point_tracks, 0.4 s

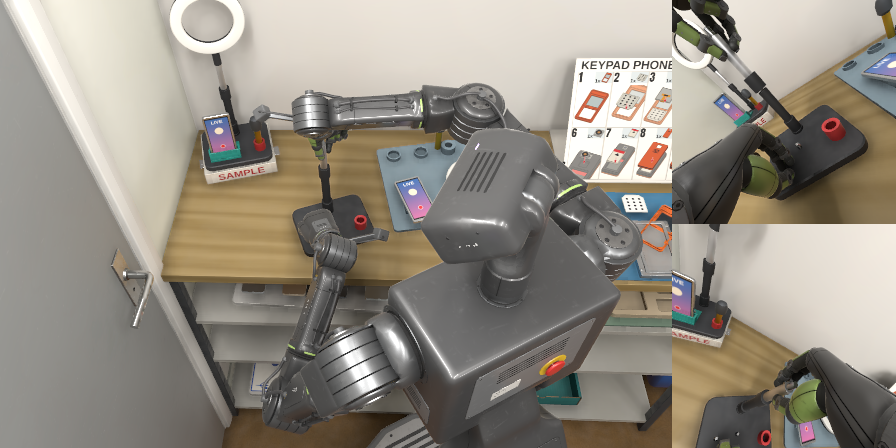R -28 -154 1316, 4 61 79, 21 -78 59, 7, tips 16 37 124, 24 60 126, 6 58 125, -10 43 57, -22 41 51. L -27 33 1403, -5 38 93, 32 88 -34, 2, tips 15 -40 123, 24 -56 125, 6 -56 125, -10 -40 66, -22 -39 60. Base. Camera 1148, -5 -62 -78
0: (318.3, 107.0, 1.222)
1: (320.3, 154.7, 1.308)
2: (323.2, 145.6, 1.324)
3: (0.016, 0.037, 0.124)
4: (0.024, 0.060, 0.126)
5: (0.006, 0.058, 0.125)
6: (-0.010, 0.043, 0.057)
7: (-0.022, 0.041, 0.051)
10: (324.7, 217.2, 1.292)
11: (324.6, 241.9, 1.399)
12: (321.6, 233.4, 1.407)
13: (0.015, -0.040, 0.123)
14: (0.024, -0.056, 0.125)
15: (0.006, -0.056, 0.125)
16: (-0.010, -0.040, 0.066)
17: (-0.022, -0.039, 0.060)
base: (0.000, 0.000, 0.000)

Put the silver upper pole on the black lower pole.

0: (317.4, 106.5, 1.223)
1: (323.3, 155.2, 1.307)
2: (319.8, 144.7, 1.327)
3: (0.016, 0.033, 0.124)
4: (0.025, 0.064, 0.126)
5: (0.006, 0.062, 0.125)
7: (-0.022, 0.041, 0.052)
10: (325.1, 221.7, 1.305)
11: (326.3, 251.0, 1.408)
12: (320.4, 234.4, 1.423)
13: (0.014, -0.020, 0.127)
17: (-0.021, -0.039, 0.060)
